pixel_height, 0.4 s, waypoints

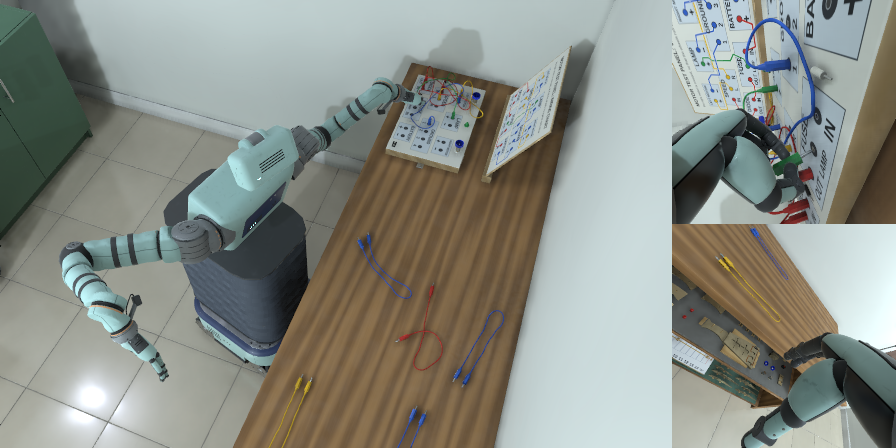R -484 1429 571, -10 99 -11, 80 1 -61, 81, tips 13 -10 103, 18 89 104, 3 90 105. L 289 1566 1664, 31 67 68, -93 7 36, 2, tips 15 -27 91, 16 -45 92, 5 -38 52. Base. Camera 1621, -1 82 57, 100 1 0

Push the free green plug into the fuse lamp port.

R150363191500500500500 L417101049500500500498t502486492i503511493m500500501 B500500500
